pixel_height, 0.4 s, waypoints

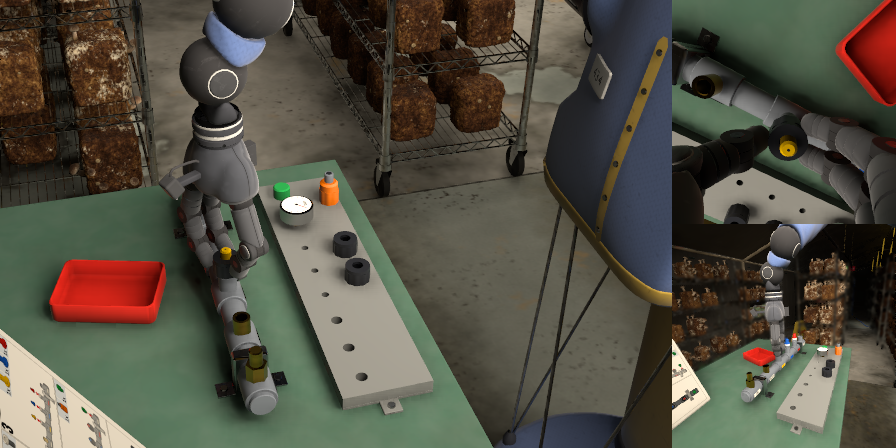R -133 777 1022, 1 100 -1, -66 1 75, 25, tips 0 -23 175, 15 24 177, -15 24 177. Camera 862, 0 58 82, 100 -1 0

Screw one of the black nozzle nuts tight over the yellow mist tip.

R225256085501598499485t500524490i500481493m500480493
